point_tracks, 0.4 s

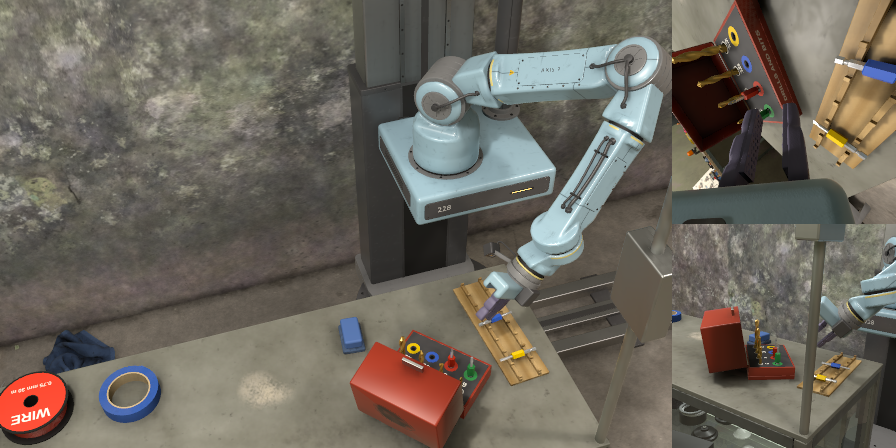R 289 168 1487, -57 75 34, 60 10 79, 21. Camera 1250, -7 -72 -69
0: (529.9, 265.8, 1.446)
1: (483.4, 312.1, 1.471)
2: (493.1, 312.4, 1.503)

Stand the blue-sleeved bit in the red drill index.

0: (539.1, 259.0, 1.484)
1: (499.0, 309.1, 1.505)
2: (495.3, 298.7, 1.542)
